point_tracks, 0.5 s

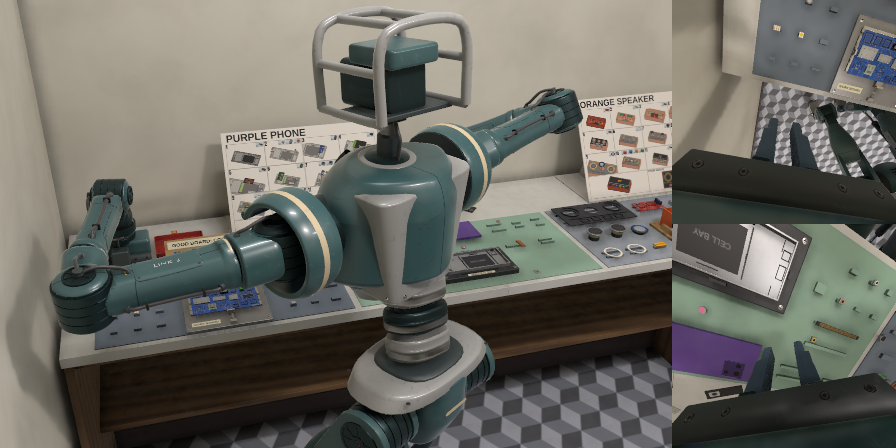R 213 10 1814, -14 92 37, -63 21 -75, 29. L -409 132 1415, 0 88 47, 96 -13 24, 18. Base. Camera 953, 1 -88 -48
0: (428.5, 182.4, 1.770)
1: (424.7, 225.1, 1.833)
2: (414.3, 229.2, 1.796)
10: (117.7, 236.9, 1.358)
11: (136.5, 288.7, 1.419)
12: (116.4, 291.7, 1.410)
base: (0.000, 0.000, 0.000)

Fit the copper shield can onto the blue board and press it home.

0: (476.1, 180.1, 1.795)
1: (470.0, 222.6, 1.856)
2: (457.7, 224.8, 1.825)
10: (117.8, 237.0, 1.358)
11: (136.6, 288.8, 1.419)
12: (116.5, 291.7, 1.410)
